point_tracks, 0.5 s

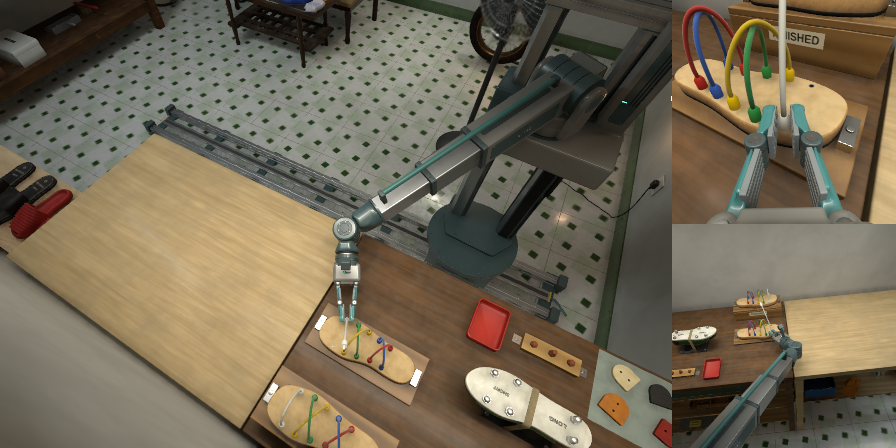R 28 238 911, -1 95 -30, -100 0 2, 12. Base. Camera 947, -1 -54 -84
0: (345.8, 268.9, 0.948)
1: (352.0, 314.8, 0.911)
2: (339.8, 314.8, 0.912)
base: (0.000, 0.000, 0.000)

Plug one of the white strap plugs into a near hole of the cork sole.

0: (345.7, 268.6, 0.948)
1: (354.8, 314.5, 0.912)
2: (336.8, 314.4, 0.912)
